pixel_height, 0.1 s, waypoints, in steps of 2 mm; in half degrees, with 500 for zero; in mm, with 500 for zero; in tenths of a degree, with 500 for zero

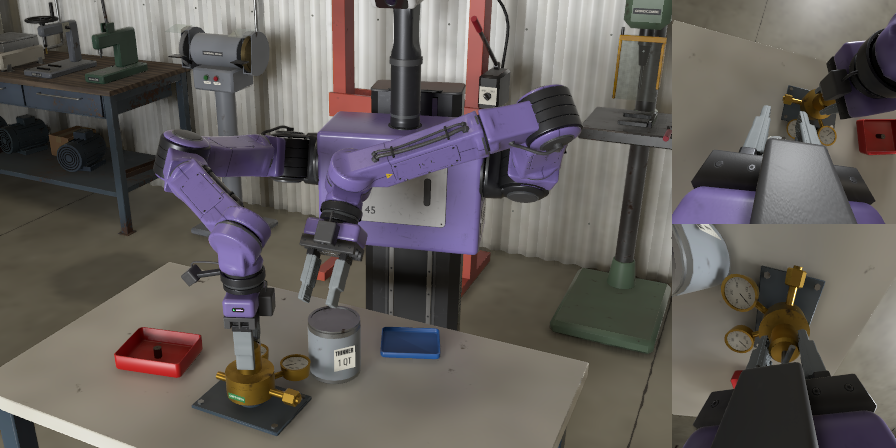R -153 698 1100, 0 100 0, -9 0 -100, 40. L -38 609 1125, -26 77 -59, -91 0 41, 38. Base. Camera 1607, -1 39 92, 100 2 0

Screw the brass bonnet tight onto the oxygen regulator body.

R248352455499597500490 L317295499500500500500 B500500500
